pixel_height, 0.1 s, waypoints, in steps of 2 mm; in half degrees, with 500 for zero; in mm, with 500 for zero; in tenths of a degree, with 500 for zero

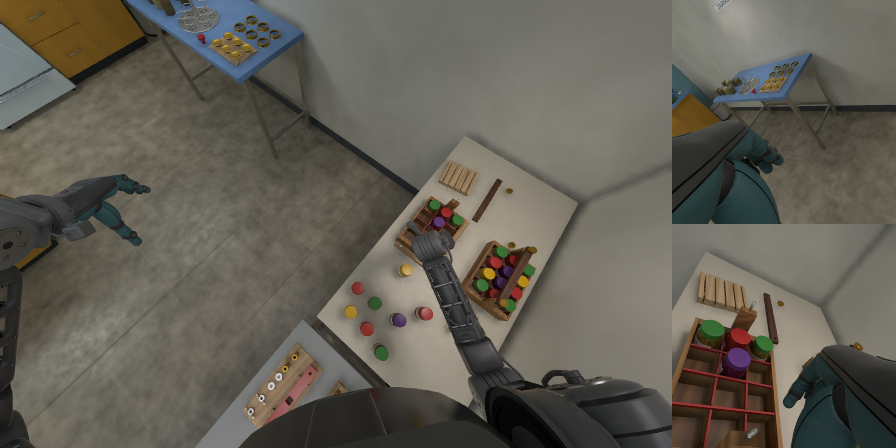R 346 795 205, 0 100 0, 92 0 39, 38, tips 15 10 125, 15 83 125, 6 43 74, -10 40 66. L -411 432 178, 0 100 0, 18 0 -98, 96, tips 15 12 123, 21 -106 124, 4 -106 125, -13 -107 122. Base. Camera 1782, 0 94 34, 100 0 0

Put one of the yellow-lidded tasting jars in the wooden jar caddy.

R418259482499487500501t500500500i500500500m500500500r500500500 L138213675 B500500500
